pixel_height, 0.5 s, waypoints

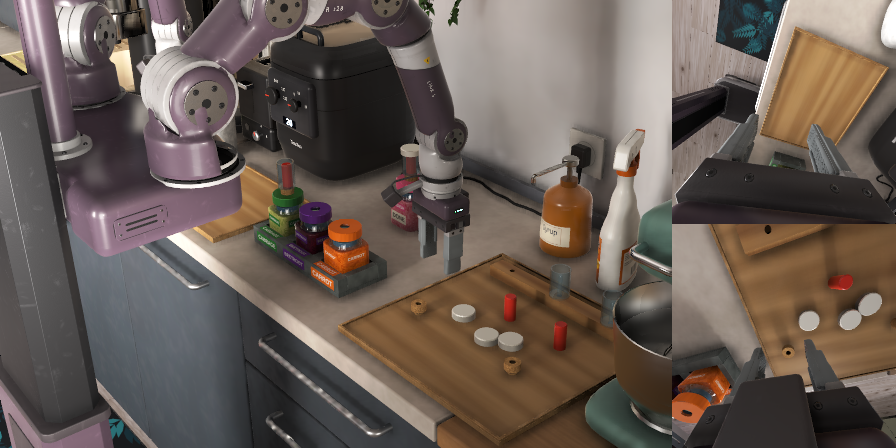R 137 812 1445, -1 100 0, 51 1 -86, 56. L -337 735 1848, 0 100 -1, 70 1 71, 69. Base. Camera 914, -2 46 89, 100 5 0

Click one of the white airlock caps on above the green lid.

R463292052499513499500 L184135179 B500500500
